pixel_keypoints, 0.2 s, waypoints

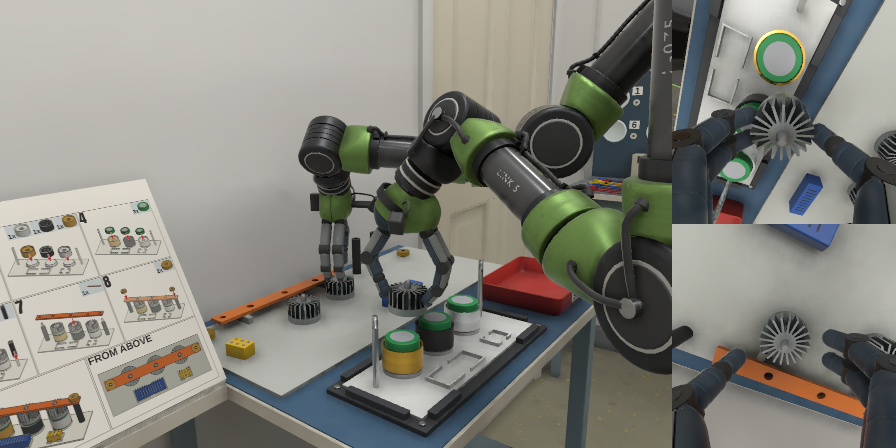R 5 74 1012, 4 97 24, -20 24 -95, 70, tips 0 -44 145, 12 43 147, -12 43 146. L 99 92 773, 3 97 24, -92 -7 38, 47, tips 0 32 145, 12 -32 146, -12 -32 146. Base. Camera 375, -4 -97 -24

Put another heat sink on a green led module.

R499463500506548497497570503t500501500i500500500m500500500 L593473506576593505612600505t500484496i500515497m500514497 B500500500
